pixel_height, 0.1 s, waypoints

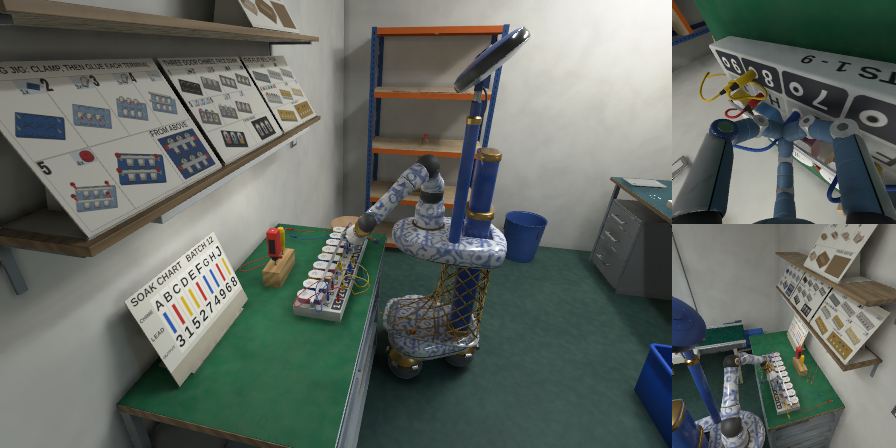R 64 766 1406, -22 69 69, -73 35 -59, 1, tips 0 -8 133, 6 3 130, -7 7 134. Base. Camera 837, 0 43 90, 100 0 0

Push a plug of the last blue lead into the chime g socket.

R350241065501500501499t500508495i496498497m510492492 B500500500
